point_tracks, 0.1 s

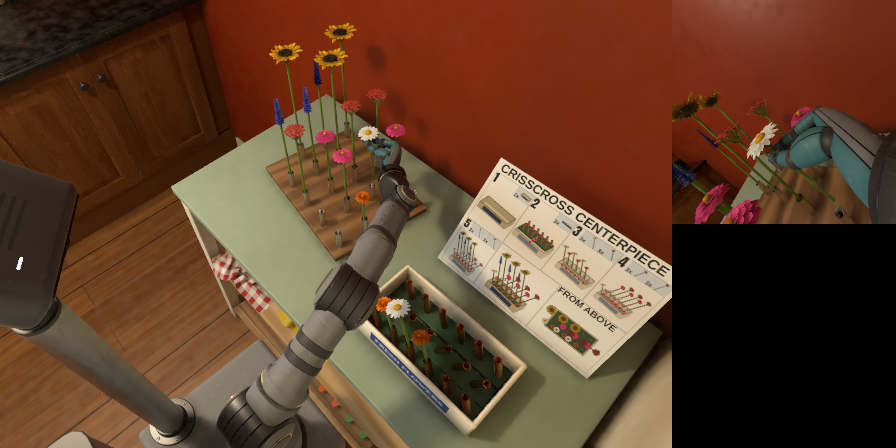R 87 -202 1124, -66 -49 57, 74 -54 40, 0, tips 13 29 105, 14 43 105, 5 36 58. Base. Camera 1017, -1 -58 -81
0: (407.3, 160.8, 1.056)
1: (367.5, 142.5, 1.120)
2: (373.3, 138.7, 1.128)
3: (0.013, 0.029, 0.105)
4: (0.014, 0.043, 0.105)
5: (0.005, 0.036, 0.058)
base: (0.000, 0.000, 0.000)

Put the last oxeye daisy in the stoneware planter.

0: (410.8, 160.2, 1.032)
1: (369.6, 141.8, 1.096)
2: (375.5, 137.9, 1.104)
3: (0.014, 0.038, 0.103)
4: (0.015, 0.039, 0.104)
